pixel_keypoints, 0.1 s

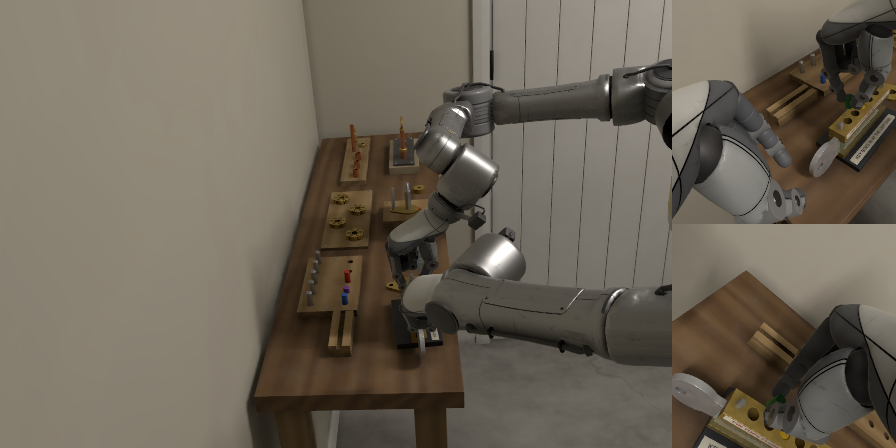R 137 113 1268, 10 88 47, -100 9 4, 0, tips 16 38 135, 17 61 136, 7 48 68, -11 46 61. L 165 157 1124, 28 62 74, 88 14 -45, 12, tips 15 -31 134, 16 -71 136, 7 -47 80, -11 -44 71. Base. Camera 810, -10 -88 -46

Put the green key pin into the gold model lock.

R574516501582602501573603501t501509497i501491497m500500500r500500500 L588582501610647502594642500t500500500i499501499m500500500r500500500 B500500500
